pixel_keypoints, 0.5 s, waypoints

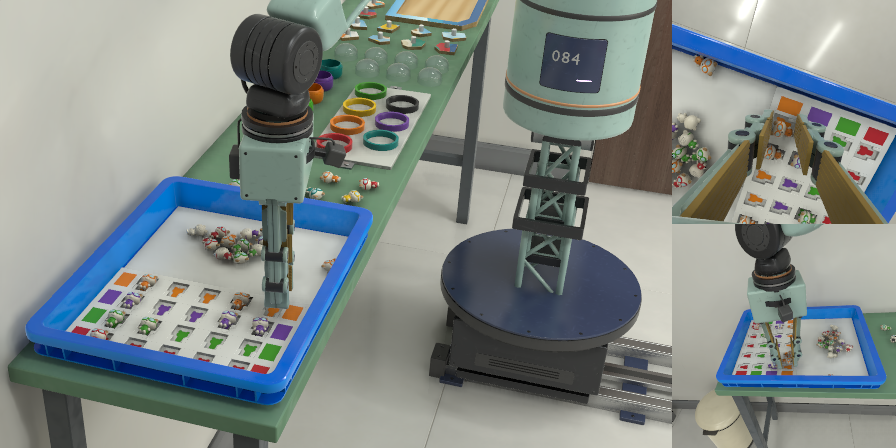R -79 83 1400, -2 85 52, -9 52 -85, 31. Camera 847, 3 -86 -51

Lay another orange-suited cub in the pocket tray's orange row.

R442480502445578500440606502
